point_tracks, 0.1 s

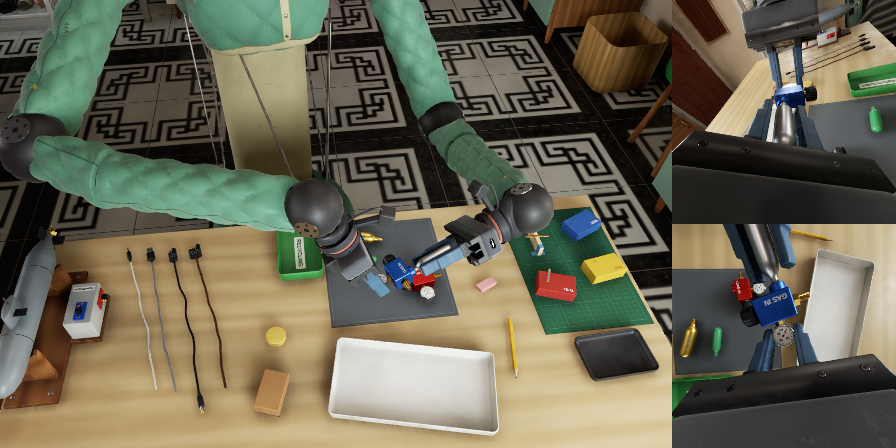R 73 99 951, 51 59 63, 25 60 -76, 27. L 151 69 951, -88 47 -8, -20 -22 95, 31. Camera 920, -2 -65 -76
0: (342.5, 240.9, 0.875)
1: (373.1, 271.5, 0.969)
2: (381.6, 289.9, 0.933)
10: (483.0, 230.6, 0.961)
11: (417.8, 259.1, 0.975)
12: (428.3, 267.6, 0.927)

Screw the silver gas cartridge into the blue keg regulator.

0: (342.4, 240.8, 0.875)
1: (375.5, 276.4, 0.958)
2: (379.2, 284.4, 0.943)
10: (482.7, 230.9, 0.961)
11: (417.5, 259.2, 0.976)
12: (428.3, 268.1, 0.927)
